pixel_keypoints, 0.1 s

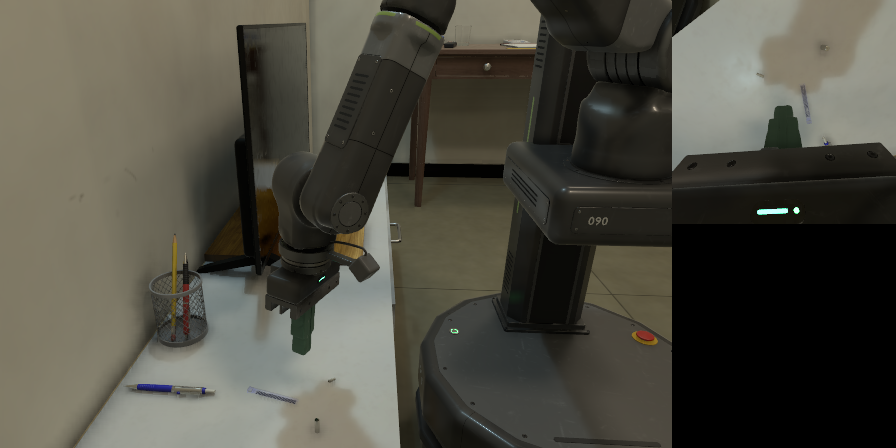R -47 164 666, -7 93 36, -47 28 -83, 0. Camera 481, -1 -92 -39

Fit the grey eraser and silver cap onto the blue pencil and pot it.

R468555497470668499463678498
